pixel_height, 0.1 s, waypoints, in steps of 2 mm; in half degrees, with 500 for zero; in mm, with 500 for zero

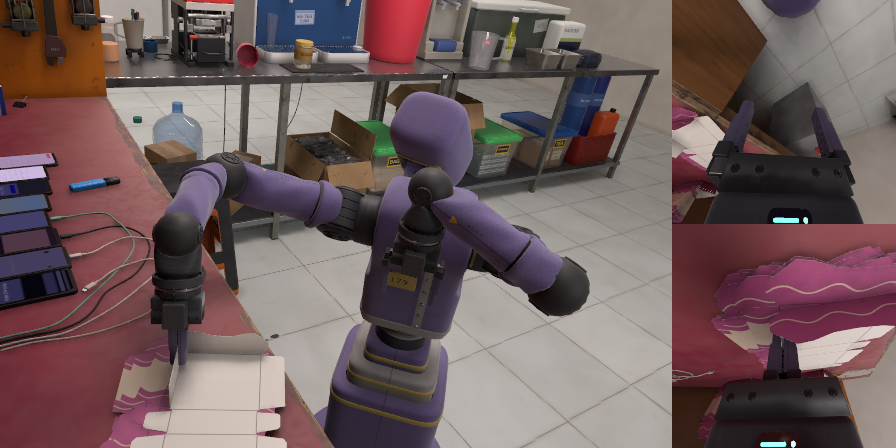R -159 563 585, 7 94 -34, 99 -4 10, 0. L 175 485 694, 0 100 0, 97 0 -25, 68. Camera 1400, 6 48 88, 99 -12 0

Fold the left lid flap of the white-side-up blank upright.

R177354419499499499500 L407289458500500500500
